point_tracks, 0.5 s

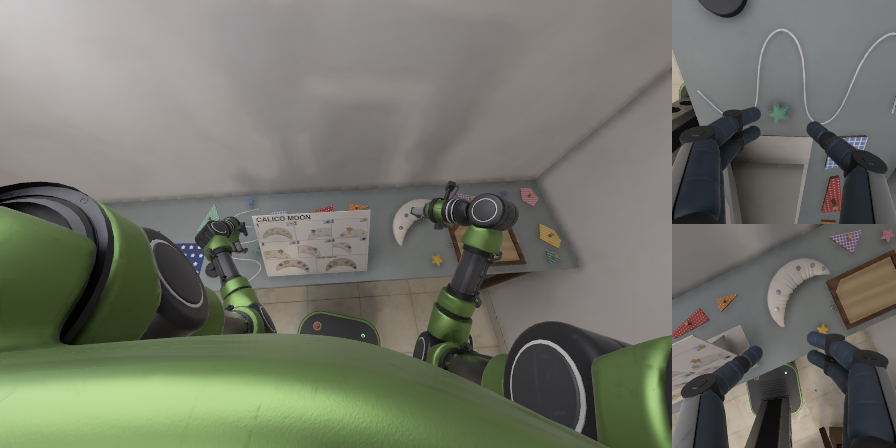R 286 -19 743, 10 10 99, 96 25 -12, 49, tips 0 -32 145, 12 33 147, -12 33 147. L -377 71 993, 5 44 90, 0 -90 44, 51, tips 0 34 145, 12 -34 147, -12 -34 147. Base. Head 11 64. Camera 1021, 0 -44 -90
0: (441.4, 210.9, 0.624)
1: (417.1, 213.9, 0.747)
2: (439.7, 219.4, 0.739)
3: (0.000, -0.032, 0.145)
4: (0.012, 0.033, 0.147)
5: (-0.012, 0.033, 0.147)
10: (230.0, 228.0, 0.885)
11: (244.4, 232.4, 1.008)
12: (241.5, 248.4, 0.977)
13: (0.000, 0.034, 0.145)
14: (0.012, -0.034, 0.147)
15: (-0.012, -0.034, 0.147)
base: (0.000, 0.000, 0.000)
head: (0.193, 1.119)

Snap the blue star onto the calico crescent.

0: (441.4, 211.0, 0.624)
1: (416.5, 213.8, 0.747)
2: (440.2, 219.5, 0.738)
3: (0.000, -0.035, 0.145)
4: (0.012, 0.034, 0.147)
5: (-0.012, 0.034, 0.147)
10: (238.7, 235.7, 0.918)
11: (250.9, 238.5, 1.041)
12: (250.4, 254.5, 1.010)
13: (0.000, 0.036, 0.146)
